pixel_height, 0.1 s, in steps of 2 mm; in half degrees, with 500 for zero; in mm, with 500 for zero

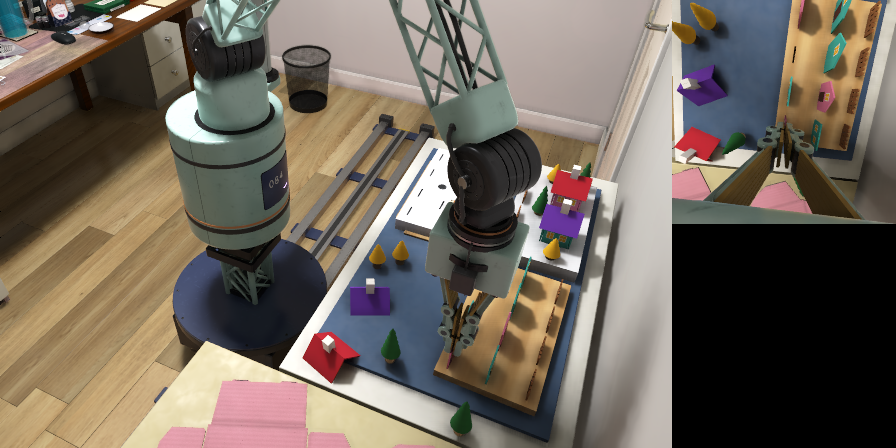R 194 756 583, 0 100 0, 89 0 -45, 1. Camera 1629, 0 66 75, 100 0 0

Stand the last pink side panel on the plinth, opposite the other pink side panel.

R455337438500500500499
